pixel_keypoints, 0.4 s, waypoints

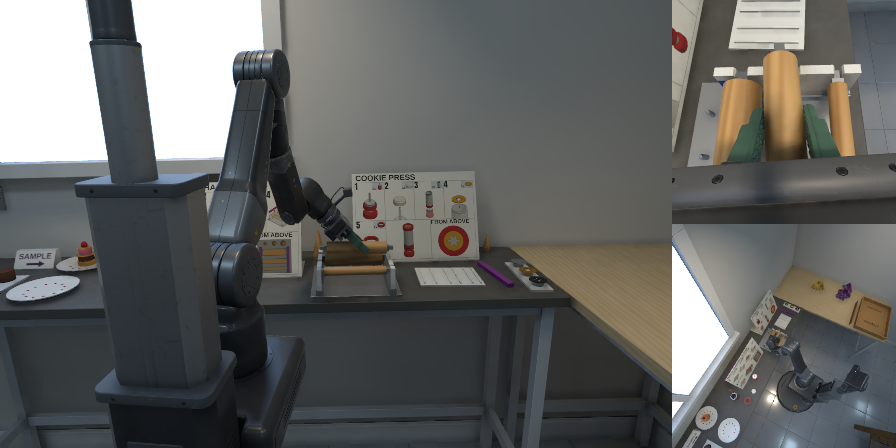R 78 65 1225, 72 65 23, 8 25 -97, 35. Base. Camera 496, -2 -97 -26

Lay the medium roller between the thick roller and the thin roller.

R494499501524540483523543510 B500500500
